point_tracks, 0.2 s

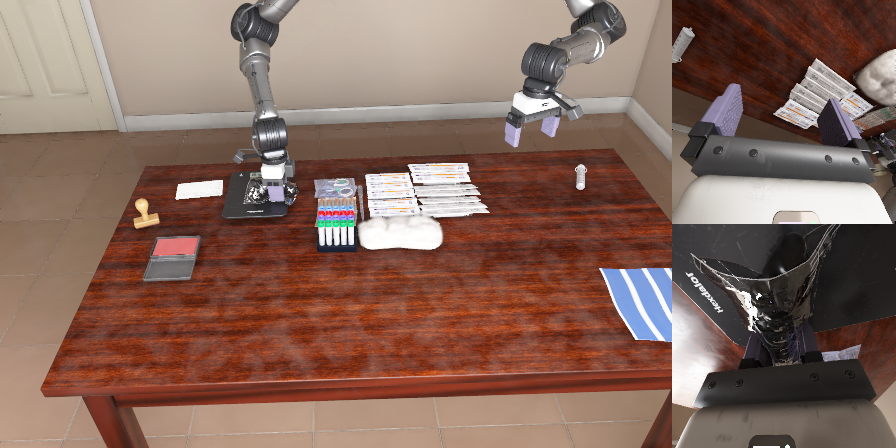R -152 -84 1518, 4 79 61, 11 -61 79, 30. L 453 -210 1336, 4 79 61, -92 27 -29, 94. Base. Camera 890, -4 -79 -61
0: (272.7, 151.7, 1.445)
1: (275.6, 196.5, 1.498)
2: (279.2, 185.9, 1.537)
10: (538.8, 84.7, 1.262)
11: (509.2, 138.6, 1.319)
12: (549.2, 127.7, 1.352)
base: (0.000, 0.000, 0.000)

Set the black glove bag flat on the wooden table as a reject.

0: (272.6, 151.9, 1.448)
1: (275.8, 195.5, 1.505)
2: (278.7, 186.9, 1.536)
10: (538.7, 84.7, 1.263)
11: (509.2, 138.5, 1.319)
12: (549.2, 127.6, 1.353)
